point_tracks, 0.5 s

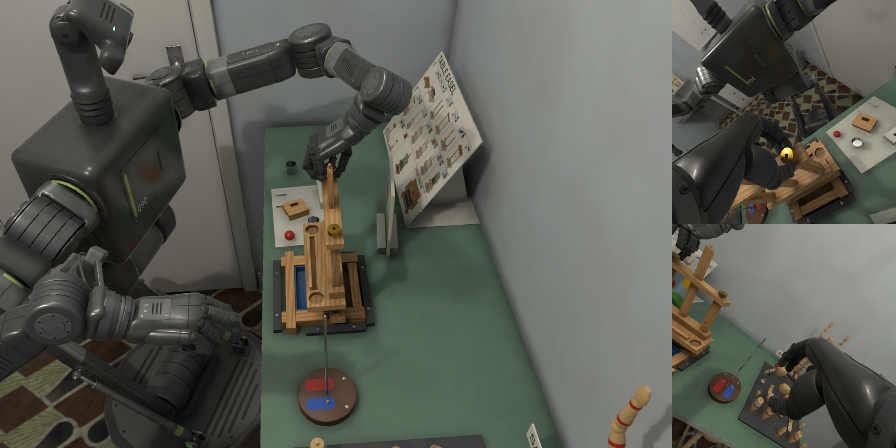R -181 171 837, 42 60 68, 89 -40 -20, 46, tips 15 16 124, 24 77 125, 6 77 125, -10 40 66, -21 39 59. L -14 -104 1140, 1 71 71, 100 -4 3, 18, tips 16 -31 123, 23 -65 124, 6 -63 124, -10 -40 62, -21 -40 55. Base. Camera 1021, 0 -71 -71
0: (163.3, 296.8, 0.755)
1: (195.2, 345.5, 0.844)
2: (232.9, 329.6, 0.831)
3: (0.015, 0.016, 0.124)
4: (0.024, 0.077, 0.125)
5: (0.006, 0.077, 0.125)
6: (-0.010, 0.040, 0.066)
7: (-0.021, 0.039, 0.059)
10: (326.9, 122.6, 1.055)
11: (337.3, 171.5, 1.141)
12: (318.9, 172.2, 1.140)
13: (0.016, -0.031, 0.123)
14: (0.023, -0.065, 0.124)
15: (0.006, -0.063, 0.124)
16: (-0.010, -0.040, 0.062)
17: (-0.021, -0.040, 0.055)
base: (0.000, 0.000, 0.000)

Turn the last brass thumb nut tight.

0: (163.0, 296.7, 0.755)
1: (195.1, 345.4, 0.844)
2: (232.6, 329.5, 0.831)
10: (326.4, 122.5, 1.055)
11: (338.4, 171.3, 1.140)
12: (317.1, 172.1, 1.139)
13: (0.016, -0.028, 0.124)
14: (0.024, -0.068, 0.125)
15: (0.006, -0.067, 0.124)
